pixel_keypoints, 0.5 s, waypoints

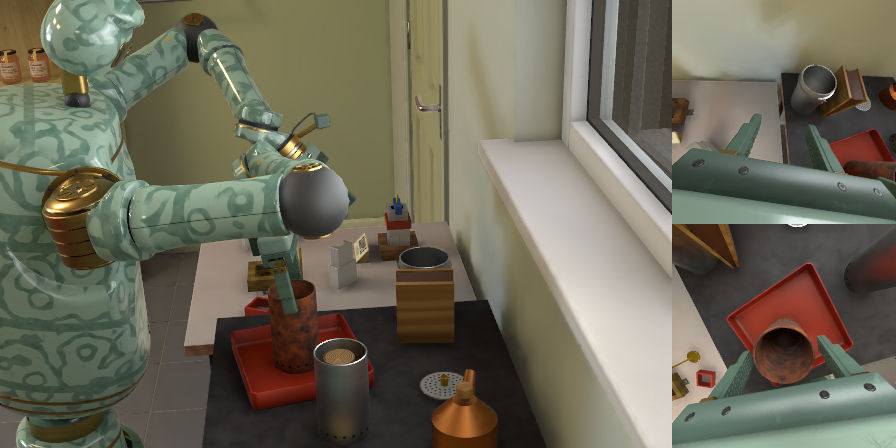R -69 108 1637, 21 90 37, -6 39 -92, 89. L 14 -33 1824, 72 68 14, -20 40 -89, 61. Base. Camera 885, -5 -92 -40

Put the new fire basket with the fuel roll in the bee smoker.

R438475493459556494452601493 L458403500 B500500500
